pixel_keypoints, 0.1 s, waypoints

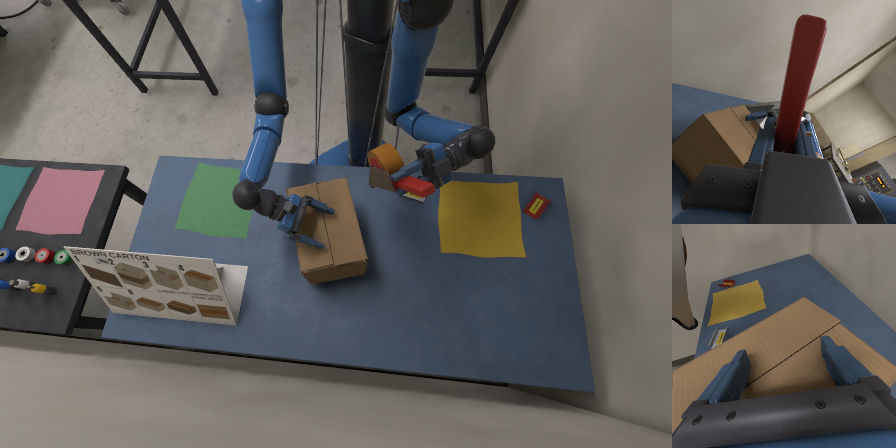R -32 11 906, 85 37 37, -26 91 -32, 94. L 149 -95 768, -88 46 -11, -39 -84 -38, 26. Base. Camera 1067, -6 -34 -94

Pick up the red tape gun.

R448479502493477503482533503 L604405498560432504562444491 B500500500
